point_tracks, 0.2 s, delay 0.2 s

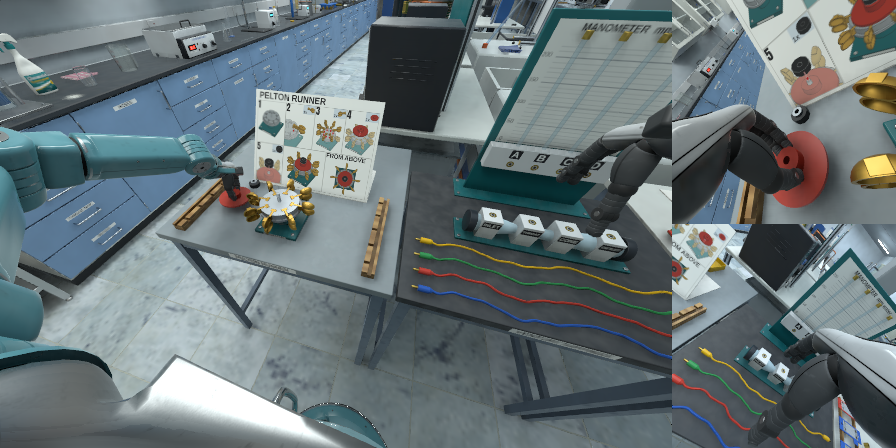R 354 -36 331, 0 68 74, 34 -69 64, 96, tips 15 -12 123, 21 106 124, 4 106 125. L -323 -101 730, -1 67 74, 16 73 -66, 29, tips 16 -24 124, 21 -68 126, 4 -69 126. Base. Camera 1367, 0 -68 -74
0: (669.6, 112.1, 0.242)
1: (595.7, 226.1, 0.294)
2: (567.8, 175.4, 0.368)
3: (0.015, -0.012, 0.123)
4: (0.021, 0.106, 0.124)
5: (0.004, 0.106, 0.125)
10: (220.1, 158.0, 0.641)
11: (232.7, 196.3, 0.713)
12: (234.7, 186.5, 0.746)
13: (0.016, -0.024, 0.124)
14: (0.021, -0.068, 0.126)
15: (0.004, -0.069, 0.126)
base: (0.000, 0.000, 0.000)

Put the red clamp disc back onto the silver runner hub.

0: (670.0, 112.2, 0.242)
1: (596.0, 226.2, 0.294)
2: (568.0, 175.5, 0.368)
10: (220.7, 131.7, 0.566)
11: (235.2, 176.0, 0.643)
12: (236.3, 169.2, 0.665)
13: (0.017, -0.045, 0.119)
14: (0.021, -0.056, 0.122)
15: (0.005, -0.061, 0.123)
